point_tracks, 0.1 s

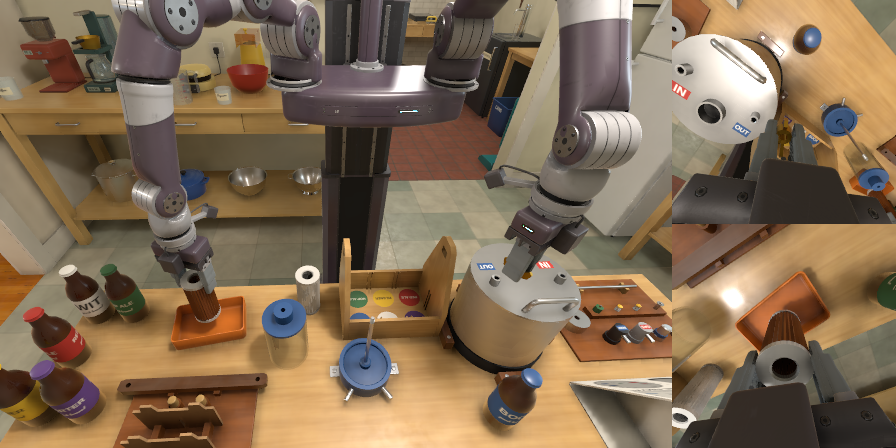R -298 124 671, -2 76 64, -97 -17 18, 57. L 299 72 513, -2 76 65, -85 33 -41, 18. Base. Camera 695, 2 -77 -64
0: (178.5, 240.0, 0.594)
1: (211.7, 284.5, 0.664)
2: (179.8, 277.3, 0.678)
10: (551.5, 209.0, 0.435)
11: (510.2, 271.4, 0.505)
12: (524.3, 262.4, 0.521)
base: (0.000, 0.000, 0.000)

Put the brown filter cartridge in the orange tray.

0: (178.6, 241.8, 0.595)
1: (209.7, 285.6, 0.667)
2: (181.9, 279.3, 0.678)
10: (551.7, 209.0, 0.435)
11: (513.7, 269.2, 0.509)
12: (521.1, 264.5, 0.517)
